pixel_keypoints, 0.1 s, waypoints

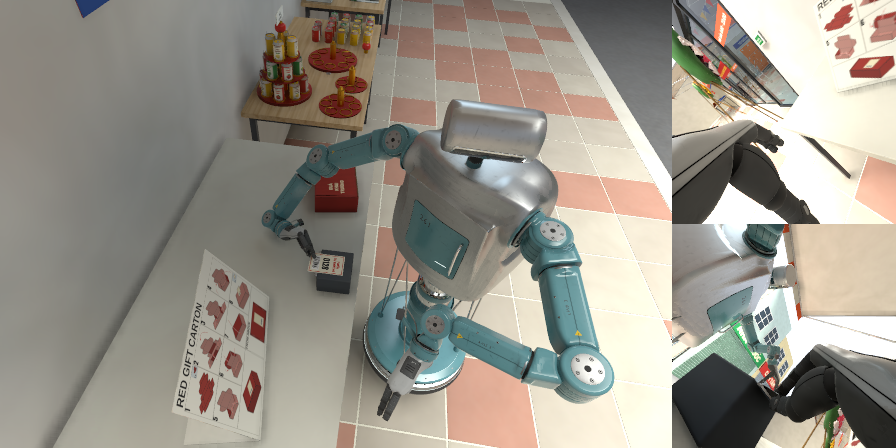R -77 104 1310, 54 82 -16, 28 -36 -89, 0, tips 15 38 124, 17 50 125, 6 44 70. L 140 403 950, -7 70 71, 55 -56 62, 96, tips 16 12 123, 21 -106 124, 4 -106 126. Base. Camera 1912, 4 -66 -75

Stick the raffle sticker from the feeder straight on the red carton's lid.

R457495489475541489477538489t501509497i501495498m500500497 L567715501567721498547777502t500500500i500501501m500500500 B500500500
